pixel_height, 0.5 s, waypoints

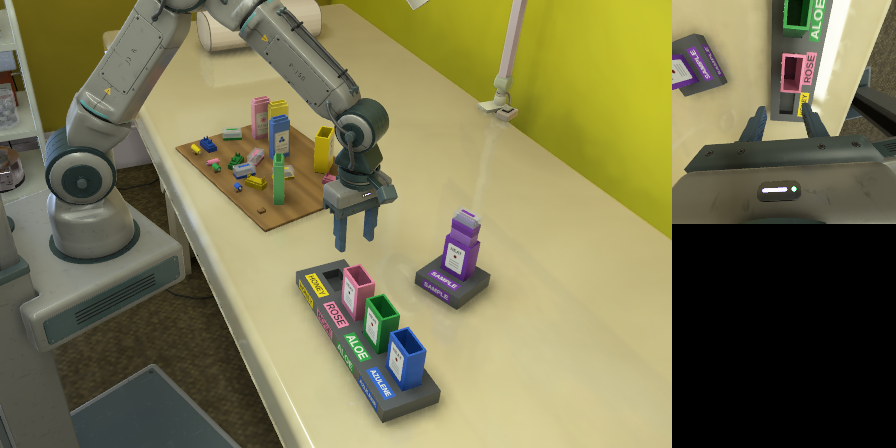R 66 727 955, 1 100 -1, -83 0 -56, 51. Base. Camera 886, 3 59 81, 100 -4 0

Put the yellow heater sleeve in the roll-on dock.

R337197158500430501500 B500500500
